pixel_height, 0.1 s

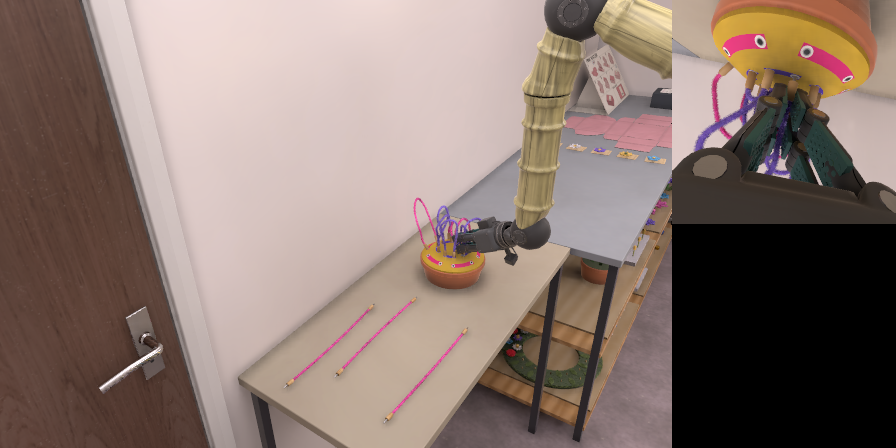R 285 725 1187, -50 51 70, -81 0 -59, 6. Base. Camera 847, -4 48 88, 100 8 0

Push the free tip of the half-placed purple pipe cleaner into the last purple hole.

R461244116499500499494 B500500500
